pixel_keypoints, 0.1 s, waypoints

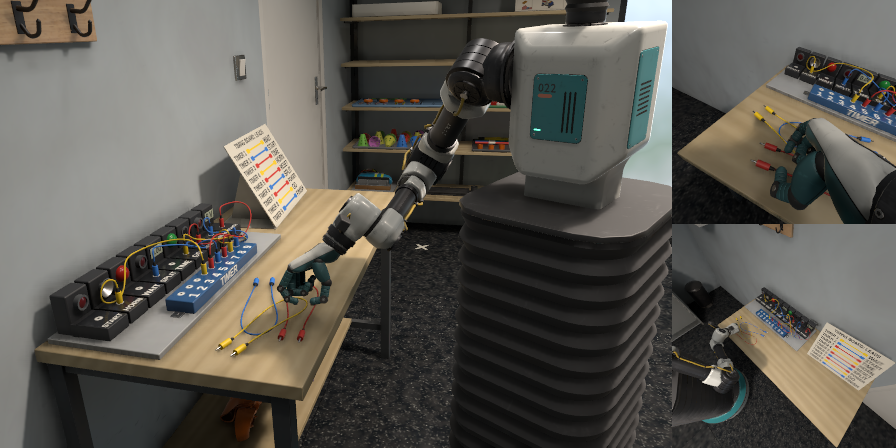R -65 171 1101, -3 100 -7, -99 -2 15, 11, tips 18 28 107, 17 66 107, 6 43 74, -10 41 66, -21 39 59. Base. Camera 1307, -3 -94 -34

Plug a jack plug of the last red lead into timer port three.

R470543496476630497458629497t500500499i499499500m500500499r500500500l501500499 B500500500
